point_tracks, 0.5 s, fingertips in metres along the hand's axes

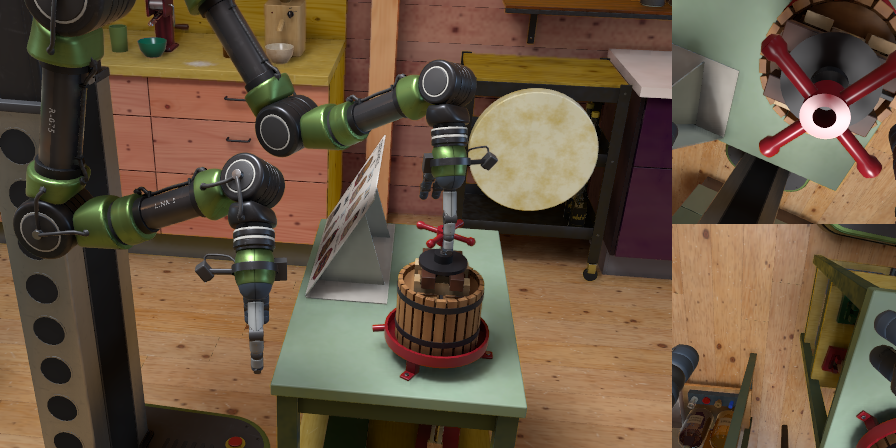R -119 171 1160, -2 90 44, -10 -44 89, 106, tips 0 -62 145, 12 61 146, -12 61 147. L 180 -12 1352, -5 77 63, 11 64 -76, 126, tips 0 75 146, 12 -74 147, -12 -74 147. Base. Camera 856, 2 -90 -44
0: (253.9, 267.1, 1.107)
1: (256.2, 361.9, 1.104)
2: (255.7, 313.7, 1.217)
3 thumb: (0.000, -0.062, 0.145)
4 index: (0.012, 0.061, 0.146)
5 middle: (-0.012, 0.061, 0.147)
10: (447.4, 160.0, 1.276)
11: (447.2, 243.7, 1.296)
12: (429.4, 191.2, 1.408)
13 thumb: (0.000, 0.075, 0.146)
14 index: (0.012, -0.074, 0.147)
15 middle: (-0.012, -0.074, 0.147)
base: (0.000, 0.000, 0.000)

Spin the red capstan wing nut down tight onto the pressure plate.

0: (253.9, 267.0, 1.108)
1: (256.2, 362.0, 1.104)
2: (255.7, 313.5, 1.217)
3 thumb: (0.000, -0.063, 0.145)
10: (424.3, 150.3, 1.313)
11: (423.8, 231.3, 1.338)
12: (408.0, 179.3, 1.447)
13 thumb: (0.000, 0.076, 0.146)
14 index: (0.012, -0.074, 0.146)
